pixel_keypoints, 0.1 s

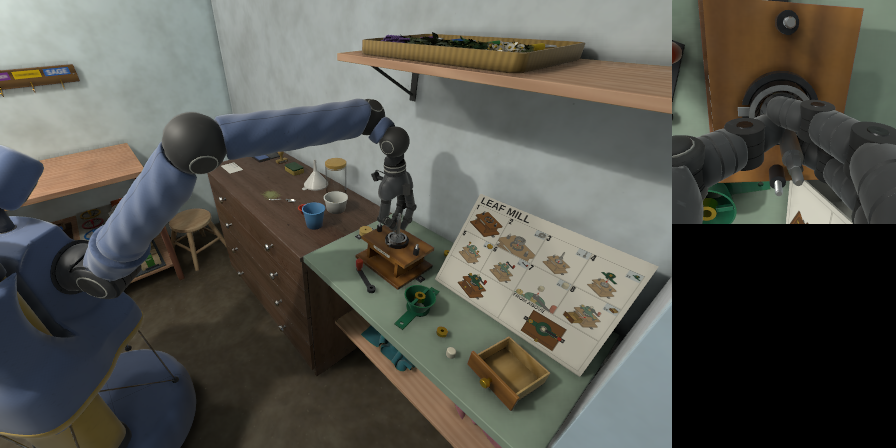R 184 0 980, 13 80 59, 78 -45 43, 0, tips 0 -11 175, 15 -3 174, -15 14 178. Base. Camera 699, -2 -83 -56

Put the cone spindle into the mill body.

R558451504556504504561499504t500525486i500485491m500472485 B500500500
